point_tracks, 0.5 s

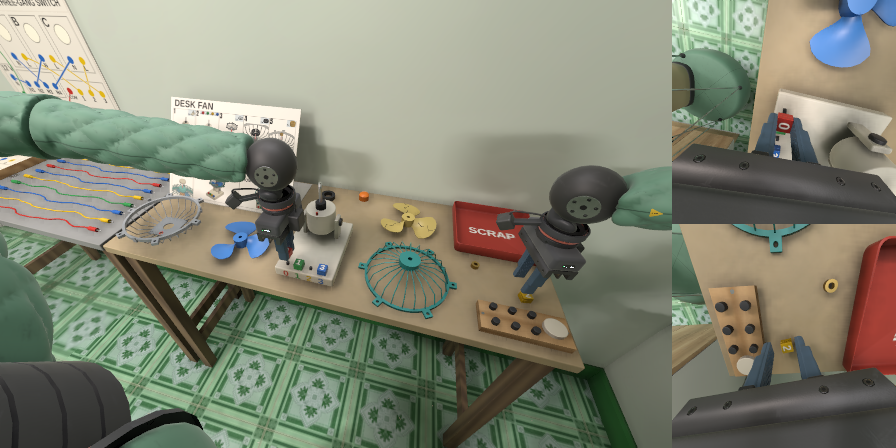R 382 113 553, 0 76 65, 11 -65 75, 30. L -109 58 600, 1 76 65, 27 -62 73, 19. Camera 509, 0 -76 -65
0: (554.7, 235.8, 0.474)
1: (529.1, 289.4, 0.534)
2: (518.8, 269.3, 0.572)
10: (277.7, 205.4, 0.522)
11: (289.1, 243.3, 0.614)
12: (281.8, 255.7, 0.586)

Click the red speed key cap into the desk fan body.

0: (565.7, 241.9, 0.480)
1: (539.4, 294.3, 0.539)
2: (528.5, 274.1, 0.577)
10: (278.0, 205.5, 0.523)
11: (287.5, 246.3, 0.608)
12: (283.8, 252.7, 0.593)
